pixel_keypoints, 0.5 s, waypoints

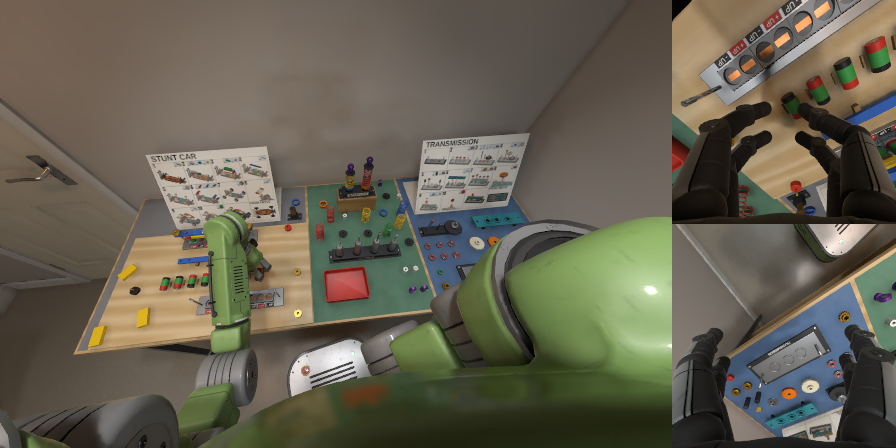R 517 193 607, 0 55 84, -90 -37 24, 126, tips 18 -74 147, 18 74 147, -18 74 147, -18 -74 147. L -265 151 740, -2 54 84, -88 -41 23, 27, tips 18 22 147, 18 -21 147, -18 -22 146, -18 21 147. Base. Camera 791, 0 -55 -84

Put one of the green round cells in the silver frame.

R726582500 L411532581412556558428554579t500501500i500499500m500499501r500501500 B500500500
